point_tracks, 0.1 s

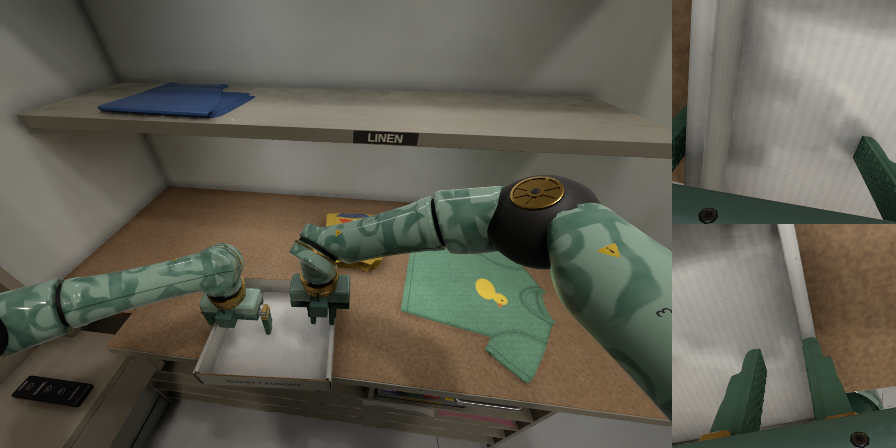R -29 201 561, 1 76 65, 100 3 -4, 28. L -215 236 600, -2 76 65, 100 5 -3, 109. Base. Head 6 40. Camera 583, 0 -76 -64
0: (319.2, 282.2, 0.483)
1: (310.6, 316.2, 0.562)
2: (333.0, 317.1, 0.560)
10: (228.8, 295.3, 0.522)
11: (269.6, 327.3, 0.598)
12: (214.2, 323.6, 0.602)
base: (0.000, 0.000, 0.000)
head: (0.098, 0.701)

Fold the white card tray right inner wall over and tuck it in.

0: (320.4, 284.2, 0.488)
1: (311.2, 317.8, 0.566)
2: (333.4, 318.8, 0.565)
10: (230.6, 296.8, 0.525)
11: (269.7, 329.0, 0.601)
12: (214.0, 324.6, 0.604)
